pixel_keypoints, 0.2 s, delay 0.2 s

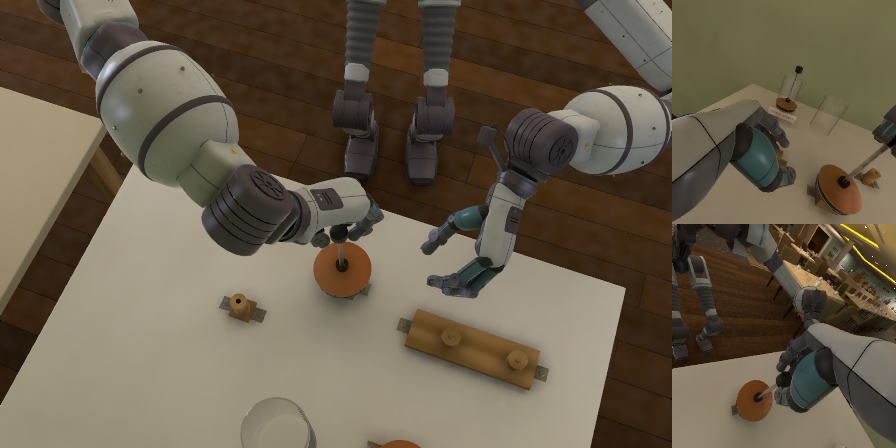R 1 11 1043, 4 41 91, 91 -39 14, 26, tips 20 36 153, 34 83 155, 8 81 154. L 162 64 1124, -71 41 57, -18 -89 41, 36, tips 21 -29 153, 30 -86 154, 6 -86 154. Base. Camera 2011, -4 -40 -92

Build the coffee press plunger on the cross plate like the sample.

R498458499497533494505488506t500498500i500500500m500502500 L662513500594534500603581500t500499500i500500500m500500500 B500500500
